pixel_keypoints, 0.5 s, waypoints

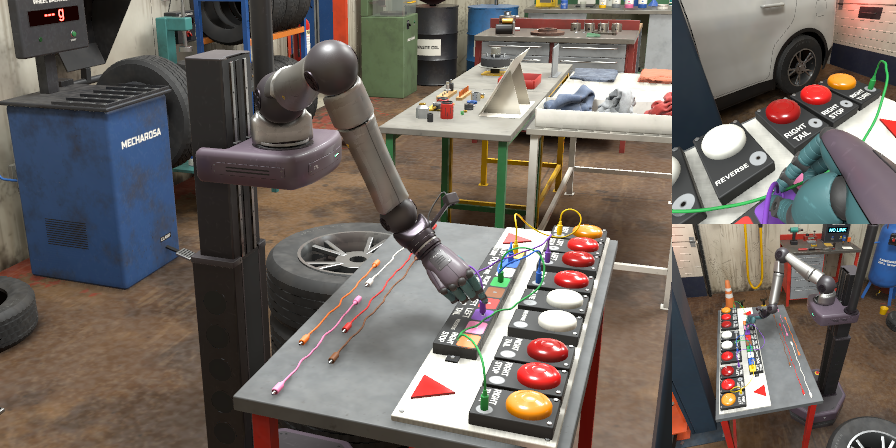R 293 148 1656, 62 69 37, 22 31 -93, 0, tips 15 36 124, 16 54 125, 7 45 63, -10 42 56, -22 41 51. Base. Camera 764, -2 -94 -33

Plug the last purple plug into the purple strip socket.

R607557507640615504644620504t501514495i502486495m500500500r500502499l500501499 B500500500
